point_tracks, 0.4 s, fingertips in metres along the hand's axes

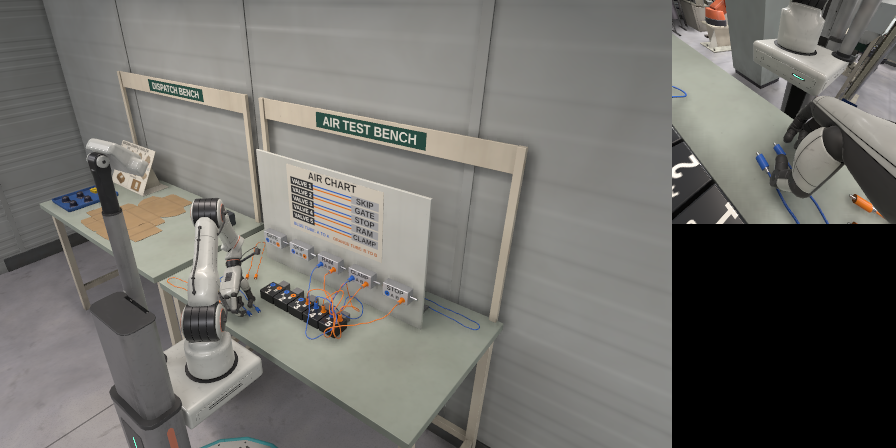R -363 360 1911, 38 87 32, -32 44 -84, 13, tips 24 42 154, 24 92 156, 9 61 105, -14 57 94, -31 55 85. Base. Camera 2063, -2 -89 -46
0: (234.0, 286.4, 1.873)
1: (248.9, 308.1, 1.925)
2: (245.0, 313.0, 1.897)
3 thumb: (0.024, 0.042, 0.154)
4 index: (0.024, 0.092, 0.156)
5 middle: (0.009, 0.061, 0.105)
6 ring: (-0.014, 0.057, 0.094)
7 little: (-0.031, 0.055, 0.085)
base: (0.000, 0.000, 0.000)

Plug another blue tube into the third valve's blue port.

0: (236.2, 290.2, 1.879)
1: (251.0, 311.7, 1.931)
2: (247.1, 316.7, 1.903)
4 index: (0.024, 0.091, 0.156)
5 middle: (0.009, 0.062, 0.105)
7 little: (-0.030, 0.055, 0.085)
